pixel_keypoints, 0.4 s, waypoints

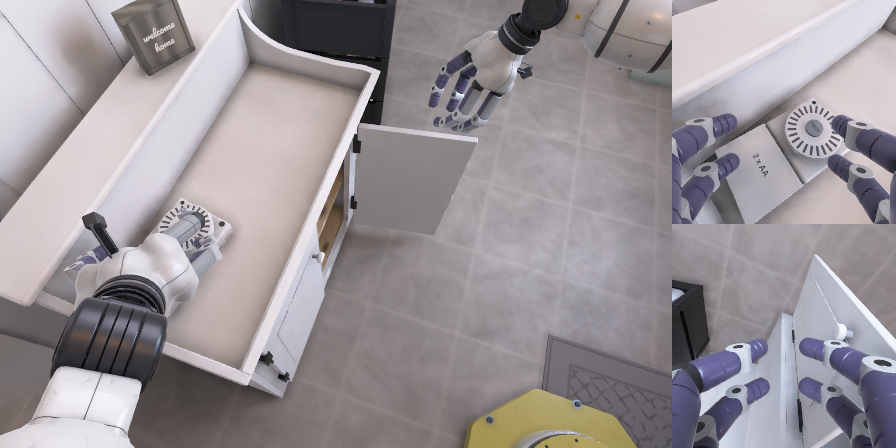R 297 -298 1117, -39 44 81, 9 89 -45, 39, tips 29 -32 234, 29 32 234, -29 32 234, -29 -33 234. L -321 43 732, -29 -24 93, 89 -43 17, 122, tips 29 74 234, 29 -74 234, -29 -74 234, -29 74 235. Camera 1432, -1 -45 -89

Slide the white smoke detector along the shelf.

R639284500t500500500i500500500m500500500r500500500 L327550571376472528295496546t500500500i500500500m500500501r500500499
